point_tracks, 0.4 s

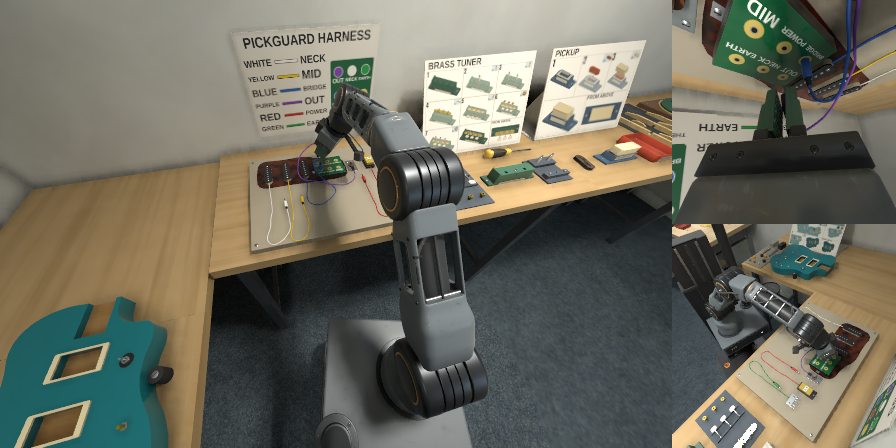R -44 -229 710, -43 37 82, -44 71 -55, 8. Base. Camera 493, 0 -61 -79
0: (337.9, 122.5, 0.611)
1: (323.3, 148.3, 0.718)
2: (319.1, 153.0, 0.702)
base: (0.000, 0.000, 0.000)

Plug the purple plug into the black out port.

0: (337.7, 123.5, 0.613)
1: (322.6, 149.7, 0.718)
2: (319.6, 153.1, 0.706)
